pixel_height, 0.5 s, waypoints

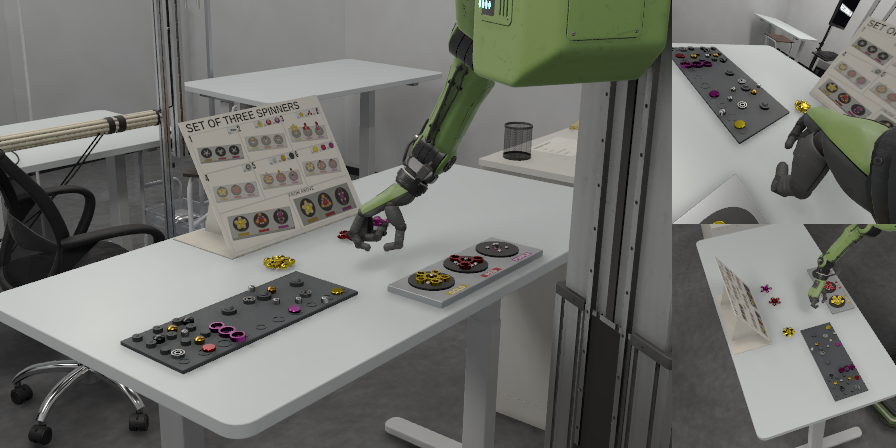R 77 612 1666, -2 97 -24, -96 6 28, 13, tips 17 27 106, 17 67 108, 6 44 74, -10 40 65. Camera 668, 0 32 95, 100 0 0

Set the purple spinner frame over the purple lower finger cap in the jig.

R330261055500481500501t501500500i500499500m500500499r500500500
